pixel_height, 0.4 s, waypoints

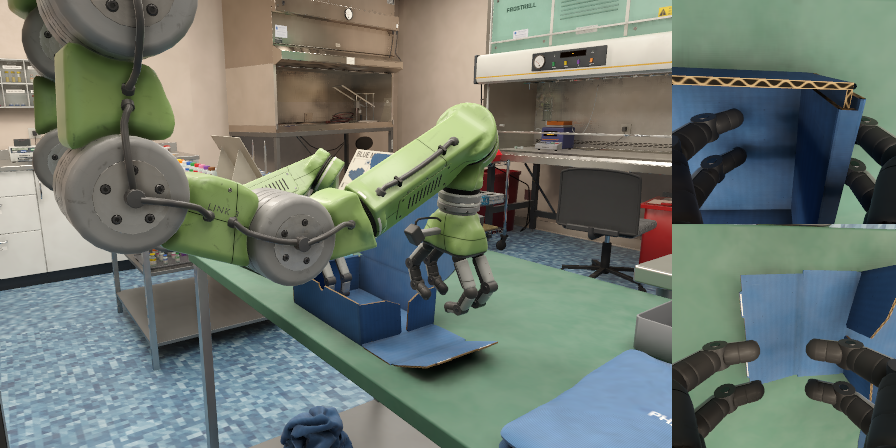R 162 287 739, -7 99 10, -55 -12 82, 33, tips 19 -25 130, 18 24 131, -18 24 131, -18 -24 131. L -34 367 1012, -2 100 3, -54 -4 84, 65, tips 19 40 142, 18 -41 142, -18 -41 142, -18 41 142. Base. Camera 383, 0 21 98, 100 1 0

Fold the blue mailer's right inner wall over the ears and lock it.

R466351029502503501500t500500501i500500500m500500500r500500500 L325292019503500502501t500501500i500500500m500500500r500500500 B500500500
